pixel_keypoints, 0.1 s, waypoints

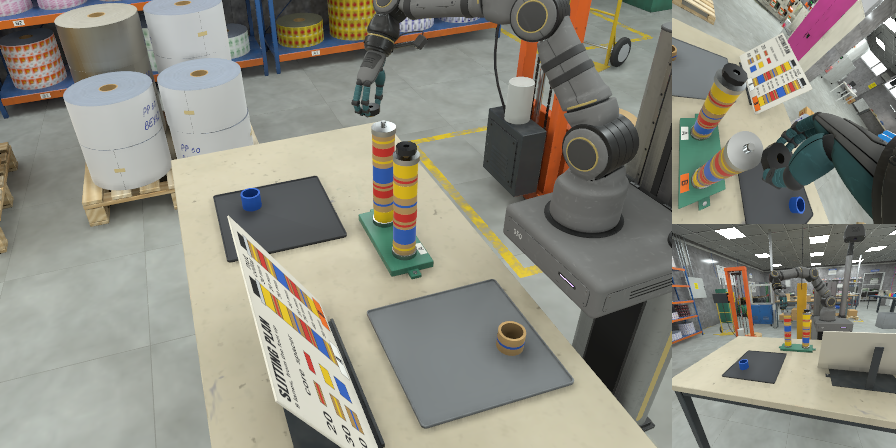R 76 -251 1280, 6 81 59, -59 50 -63, 33, tips 13 15 104, 18 61 105, 3 61 105. Base. Camera 1646, -5 -81 -59

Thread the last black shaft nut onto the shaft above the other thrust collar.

R544250489548325486539336493t502523494i499484496m500491498 B500501500
